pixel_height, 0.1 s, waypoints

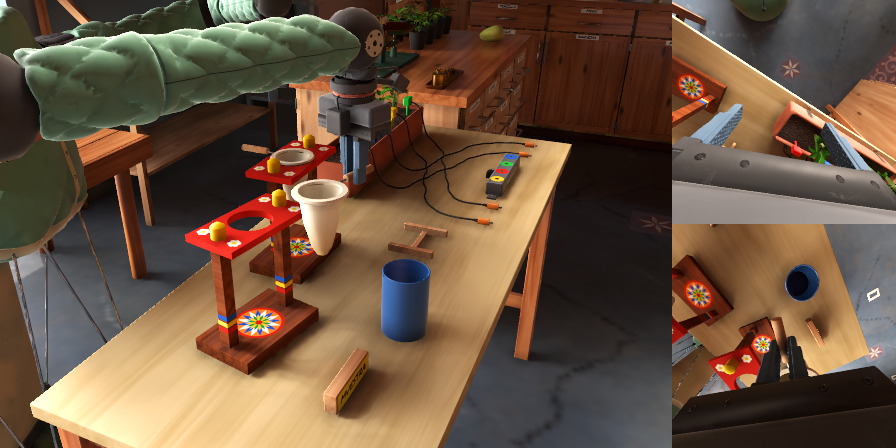R 24 397 944, 1 100 0, 71 -1 -70, 12. L -143 416 1513, 0 100 0, 10 0 100, 110. Base. Camera 697, -1 46 89, 100 1 0

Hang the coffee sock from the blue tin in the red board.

R322161319500448501488 L277088281500500500500 B500500500
